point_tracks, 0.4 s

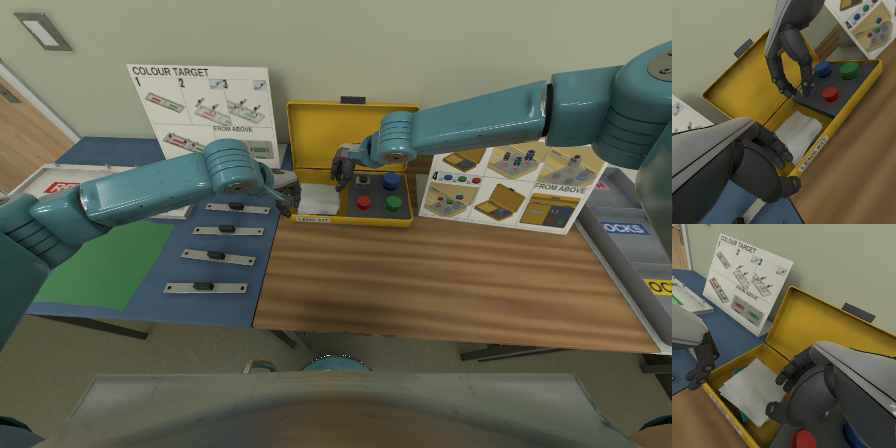R 3 -110 581, -36 62 70, -20 -78 59, 26, tips 15 26 124, 21 67 125, 4 67 125. L -112 -39 558, 4 63 77, -27 75 -60, 21, tips 15 -29 124, 21 -65 125, 4 -65 125. Base. Head 0 55. Camera 556, 0 -57 -82
0: (355.8, 139.8, 0.497)
1: (338.1, 186.5, 0.567)
2: (334.5, 174.6, 0.594)
3: (0.015, 0.026, 0.124)
4: (0.021, 0.067, 0.125)
5: (0.004, 0.067, 0.125)
10: (279.0, 167.8, 0.465)
11: (286.7, 213.4, 0.546)
12: (293.2, 201.6, 0.571)
13: (0.015, -0.029, 0.124)
14: (0.021, -0.065, 0.125)
15: (0.004, -0.065, 0.125)
base: (0.000, 0.000, 0.000)
head: (-0.001, 0.960)

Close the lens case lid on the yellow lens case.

0: (346.1, 100.4, 0.468)
1: (342.5, 151.5, 0.563)
2: (340.6, 138.4, 0.585)
10: (257.2, 184.3, 0.429)
11: (268.5, 228.5, 0.514)
12: (276.0, 214.9, 0.537)
14: (0.021, -0.065, 0.126)
head: (0.000, 0.960)
